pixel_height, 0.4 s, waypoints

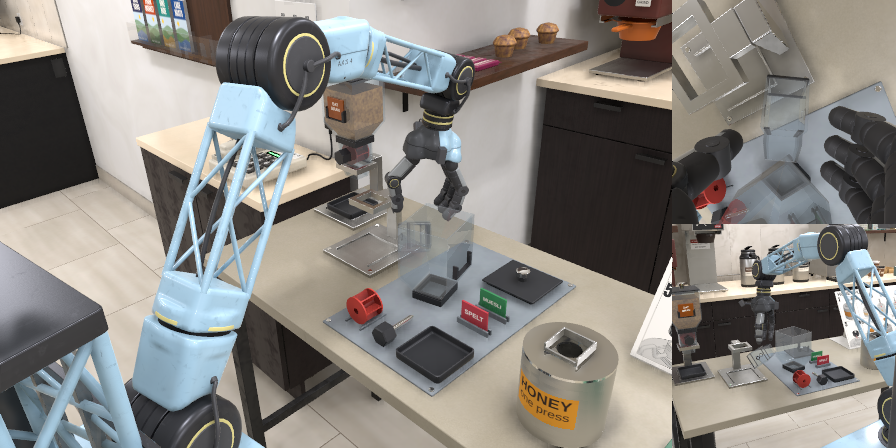R 147 559 1128, -16 99 3, 97 16 16, 79, tips 0 -52 176, 30 50 178, 0 50 178, -30 50 178. Base. Camera 697, -3 47 88, 100 6 0

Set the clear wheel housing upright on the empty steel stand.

R415227080501505498501t500500500i500500500m500500500r500500500 B500500500
